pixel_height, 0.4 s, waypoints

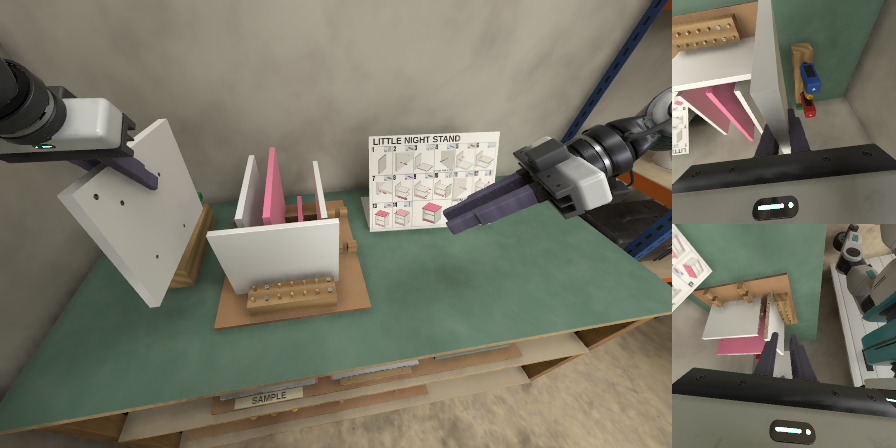R 198 277 303, -74 67 6, -17 -9 -98, 22. L -322 229 343, -10 83 55, -99 -2 -16, 15. Base. Head 6 43. Camera 586, 0 69 73, 100 0 0

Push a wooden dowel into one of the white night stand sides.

R429226292472519540500 L140180359501500500485 B500500500
